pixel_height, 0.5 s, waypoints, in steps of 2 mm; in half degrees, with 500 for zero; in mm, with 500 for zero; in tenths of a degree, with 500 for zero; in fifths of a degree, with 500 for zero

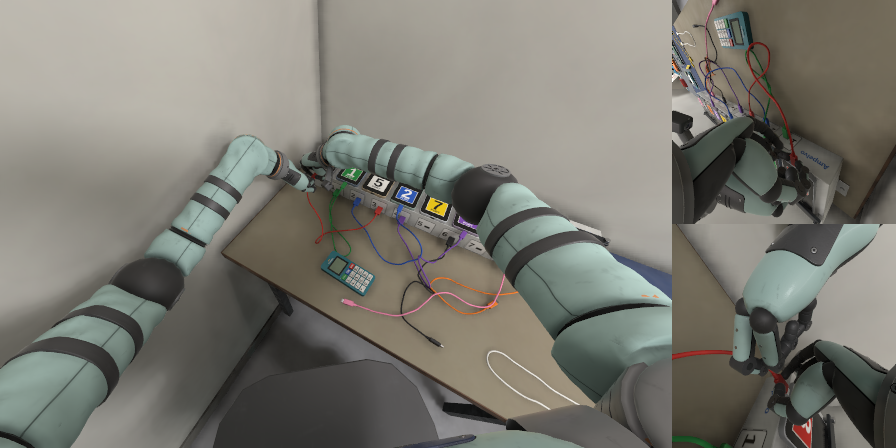R -51 497 521, 7 97 24, -85 -7 53, 2, tips 15 28 90, 15 49 92, 6 37 54. L -78 470 495, 14 54 83, -78 -46 43, 18, tips 14 -18 90, 14 -61 91, 5 -36 62. Base. Head -9 46. Camera 1330, 2 82 58, 100 -2 0

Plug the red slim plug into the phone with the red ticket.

R315176414507501506498t500503498i501496498m500500500 L303175430500500500499t500500500i500501500m500500500 B500500500
